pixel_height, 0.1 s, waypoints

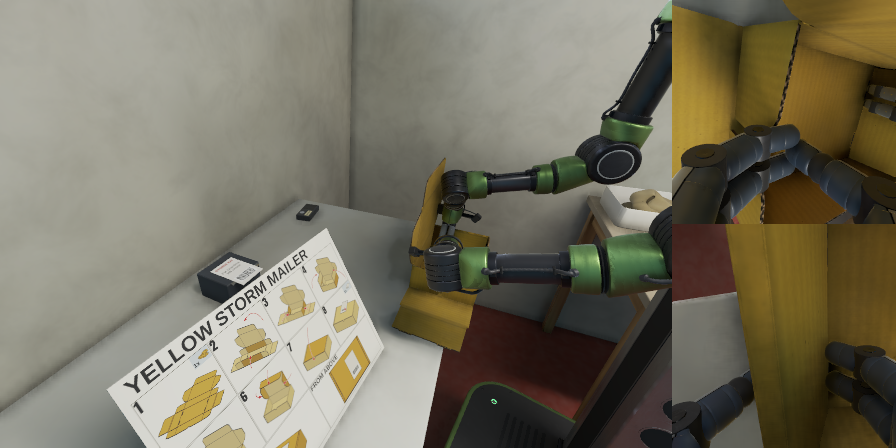R 365 556 891, 0 100 0, -47 0 -88, 33, tips 0 -14 144, 12 36 146, -12 36 146. L 278 506 664, 22 82 53, 32 -57 75, 0, tips 0 10 143, 12 2 143, -12 2 144. Base. Camera 582, 0 48 88, 100 0 0

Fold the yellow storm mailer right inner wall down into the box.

R445241027493500503467t500525488i500477495m500476495 L442272074500500500500t500500500i500493504m500497501 B500500500
